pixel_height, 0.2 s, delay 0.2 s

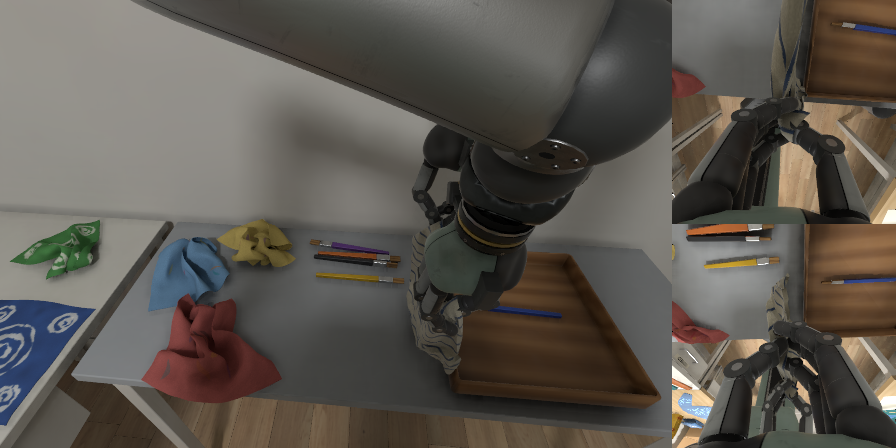R 155 317 380, -8 98 -16, 99 6 -10, 0, tips 0 -4 145, 23 -2 144, 0 10 149, -23 -5 144. L 134 340 233, 0 99 12, 100 1 -9, 0, tips 0 4 144, 23 6 144, 0 -11 150, -23 5 144. Base. Camera 551, 0 65 76, 100 0 0

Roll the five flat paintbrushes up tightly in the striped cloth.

R417234199501500498500t500512494i500500501m500485494r500499500 L419327175499500494500t500489494i500500500m500517493r500500500
